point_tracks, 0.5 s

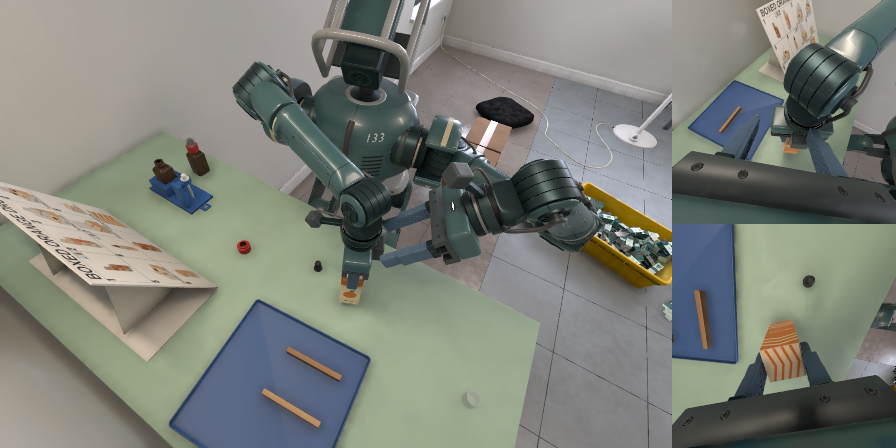R 35 98 633, -5 62 78, 12 -77 63, 44. L 85 26 484, -80 32 50, 17 -68 71, 66. Base. Camera 672, 5 -62 -78
0: (358.5, 236.3, 0.539)
1: (351.1, 285.4, 0.613)
2: (353.6, 258.1, 0.653)
10: (469.0, 214.1, 0.424)
11: (391.3, 221.3, 0.514)
12: (388.8, 261.4, 0.453)
base: (0.000, 0.000, 0.000)

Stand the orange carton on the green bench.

0: (358.2, 237.9, 0.543)
1: (350.9, 285.9, 0.617)
2: (353.3, 259.9, 0.655)
10: (513.6, 214.0, 0.405)
11: (424.5, 221.1, 0.495)
12: (426.6, 263.0, 0.434)
